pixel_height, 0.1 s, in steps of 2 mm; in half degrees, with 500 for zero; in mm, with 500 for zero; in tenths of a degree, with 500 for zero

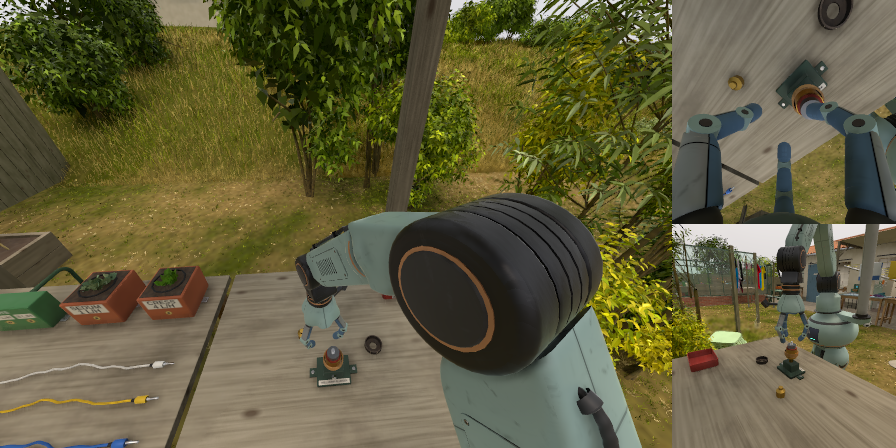R -38 606 334, 0 100 -1, 32 -1 -95, 58, tips 0 -37 146, 32 18 147, -32 19 147. Base. Camera 1576, 0 59 81, 100 0 0

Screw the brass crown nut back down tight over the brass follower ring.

R310321480500499500500t500499500i500501500m500500500 B500500500
